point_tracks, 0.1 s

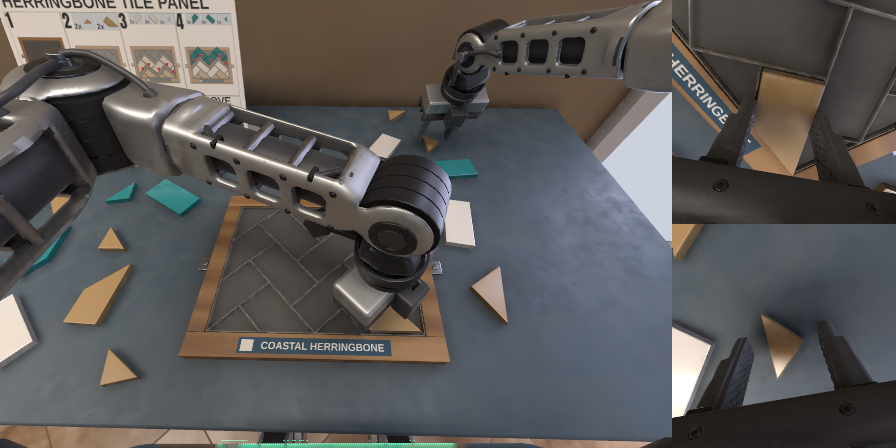R 217 -200 623, -3 32 95, 100 -7 5, 55. L 53 114 379, 1 61 79, 72 -55 42, 47. Base. Head 0 53. Camera 405, 0 -61 -80
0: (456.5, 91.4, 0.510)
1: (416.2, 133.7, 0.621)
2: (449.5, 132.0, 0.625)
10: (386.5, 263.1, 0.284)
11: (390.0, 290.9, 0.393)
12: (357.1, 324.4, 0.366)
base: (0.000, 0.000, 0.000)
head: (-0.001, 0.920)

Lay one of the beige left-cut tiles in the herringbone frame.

0: (454.9, 95.9, 0.516)
1: (415.3, 136.9, 0.627)
2: (448.3, 135.2, 0.631)
10: (385.9, 264.0, 0.286)
11: (387.4, 293.7, 0.393)
12: (359.5, 322.3, 0.369)
